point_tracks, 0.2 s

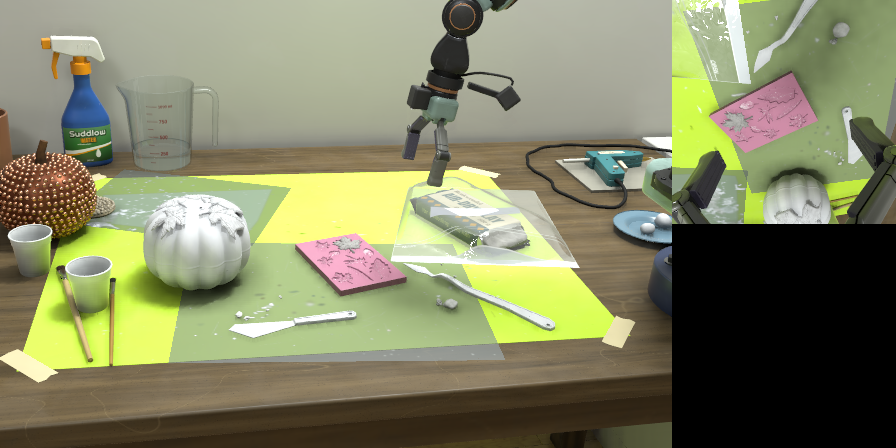R 107 -67 1047, -22 91 34, 23 39 -89, 92. Camera 524, 4 -91 -42
0: (443.7, 80.0, 1.006)
1: (405.3, 157.0, 1.097)
2: (433.3, 186.4, 0.997)

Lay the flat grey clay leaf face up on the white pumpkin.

0: (435.1, 100.7, 1.028)
1: (412.5, 180.8, 1.117)
2: (396.9, 197.0, 1.011)
